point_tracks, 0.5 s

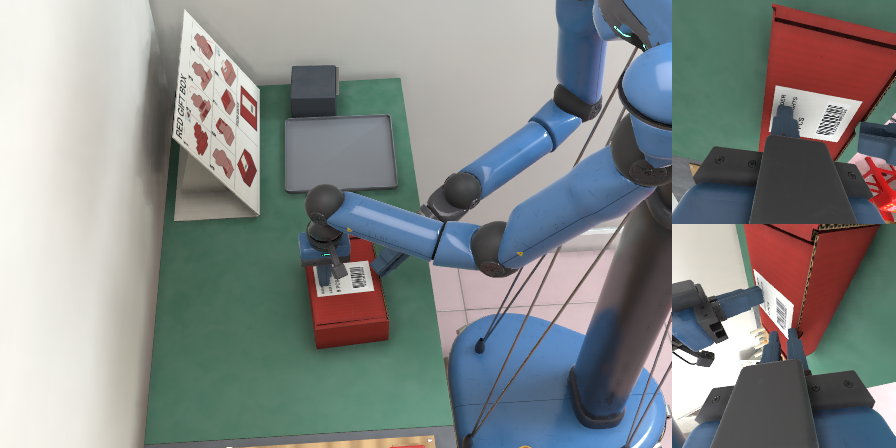R 90 88 1785, -72 68 10, 44 34 83, 13. L -25 107 1783, -2 64 77, 99 -9 11, 0. Base. Camera 1529, -3 -64 -77
0: (423.4, 225.9, 1.772)
1: (376.3, 264.2, 1.771)
2: (382.9, 269.2, 1.798)
10: (323.6, 239.1, 1.691)
11: (327.7, 275.9, 1.784)
12: (317.8, 276.9, 1.782)
base: (0.000, 0.000, 0.000)

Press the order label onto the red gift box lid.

0: (402.9, 222.7, 1.776)
1: (359.6, 264.4, 1.768)
2: (363.1, 267.5, 1.785)
10: (323.7, 240.1, 1.692)
11: (327.8, 276.8, 1.785)
12: (317.9, 277.8, 1.783)
